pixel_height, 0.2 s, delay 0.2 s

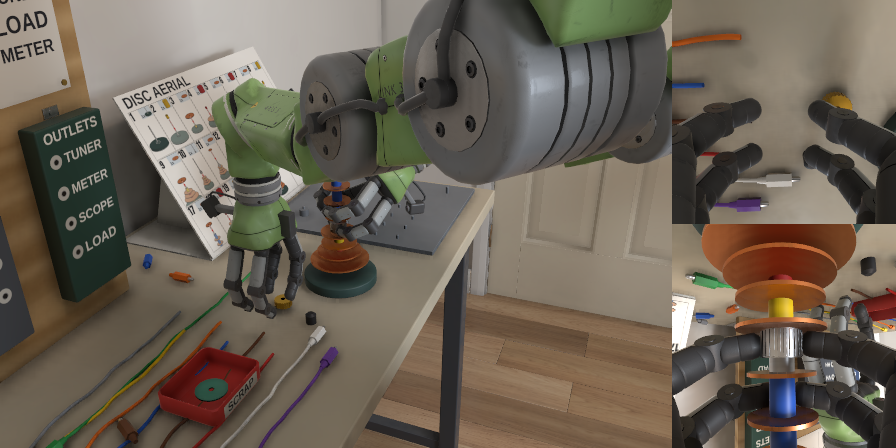R -32 415 860, -81 52 -29, 34 0 -94, 21, tips 18 -19 130, 18 17 131, -18 13 129, -18 -13 129. L -111 474 753, 0 100 0, 48 0 88, 31, tips 18 24 147, 18 -24 146, -18 -24 147, -18 24 146. Base. Camera 520, -2 44 90, 100 4 0

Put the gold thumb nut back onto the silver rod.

R325221105500500500485t500501500i500498499m500501501r500499501 L268292045500575500500t500500500i500500500m500500499r500500500 B500500500
